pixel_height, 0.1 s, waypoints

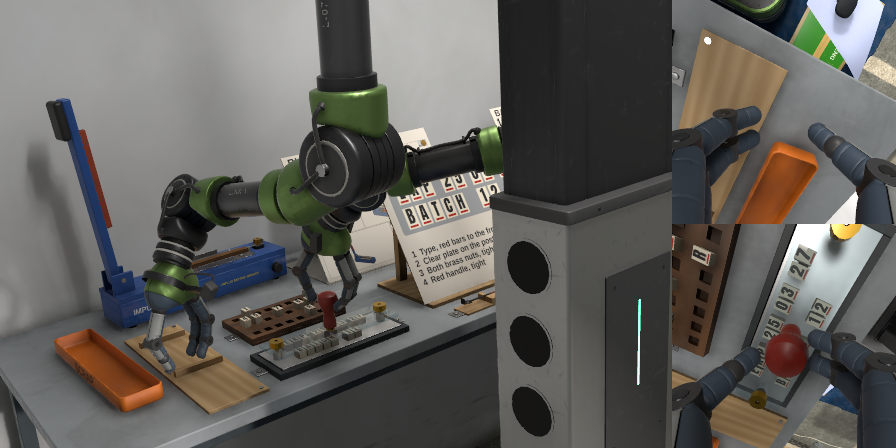R -63 515 1325, -8 99 8, 89 11 -44, 40, tips 0 -29 145, 12 28 147, -12 28 146. L -284 516 1132, 1 100 0, -57 0 -82, 40, tips 0 29 146, 12 -27 146, -12 -28 147. Base. Camera 605, -2 28 96, 100 9 0

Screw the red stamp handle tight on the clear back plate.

R325296089500500500510t500495500i500505500m500505500 L182354088500500500499t500500500i500500500m500499499 B500500500
